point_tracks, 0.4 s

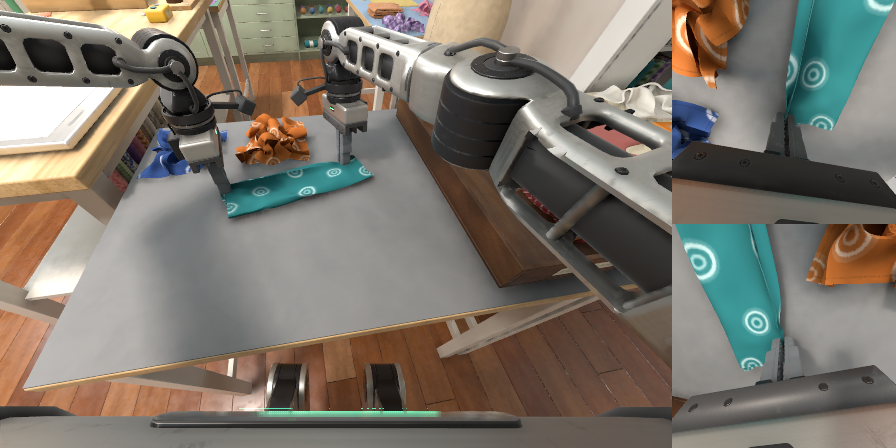R 18 -149 537, 3 73 68, -40 -61 68, 5. L -218 -75 468, 1 66 75, 35 70 -62, 3. Base. Head 0 53. Camera 352, 0 -61 -80
0: (342.6, 98.1, 0.456)
1: (345.2, 158.8, 0.529)
2: (340.5, 154.1, 0.546)
10: (195.2, 125.3, 0.378)
11: (223.4, 188.2, 0.461)
12: (222.7, 181.1, 0.475)
base: (0.000, 0.000, 0.000)
head: (0.001, 0.920)

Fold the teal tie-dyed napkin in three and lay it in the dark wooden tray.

0: (344.4, 101.3, 0.457)
1: (346.2, 161.0, 0.531)
2: (342.5, 157.2, 0.545)
10: (195.5, 125.4, 0.379)
11: (223.5, 188.7, 0.461)
12: (222.7, 180.7, 0.477)
